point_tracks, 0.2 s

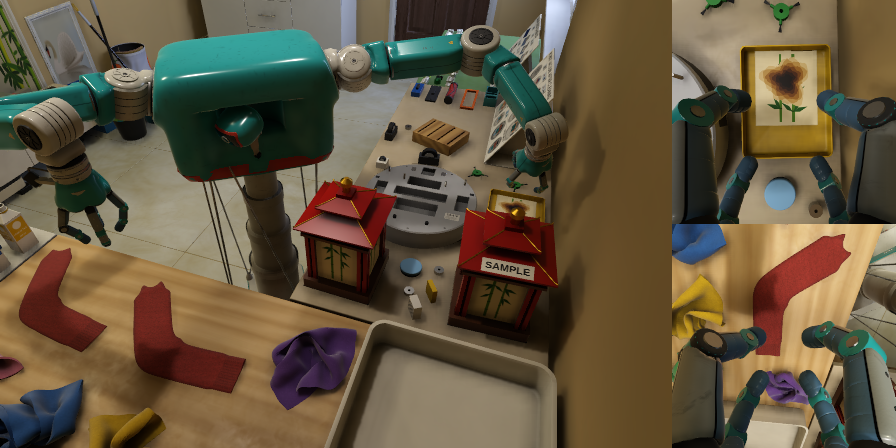R -427 14 808, 2 75 66, 84 -37 40, 42, tips 0 -28 123, 28 0 123, 0 27 123, -27 0 123. L 503 -125 1166, 20 36 91, 88 -48 0, 71, tips 0 42 123, 42 0 123, 0 -42 123, -42 0 123. Base. Camera 872, -2 -75 -66
0: (74.1, 176.6, 0.729)
1: (83.1, 237.2, 0.796)
2: (118.4, 224.3, 0.821)
3: (0.000, -0.028, 0.123)
4: (0.028, 0.000, 0.123)
5: (0.000, 0.027, 0.123)
6: (-0.027, 0.000, 0.123)
10: (535.9, 152.5, 1.057)
11: (541.2, 167.4, 1.166)
12: (510.9, 183.9, 1.166)
13: (0.000, 0.042, 0.123)
14: (0.042, 0.000, 0.123)
15: (0.000, -0.042, 0.123)
16: (-0.042, 0.000, 0.123)
base: (0.000, 0.000, 0.000)

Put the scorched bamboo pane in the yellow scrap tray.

done
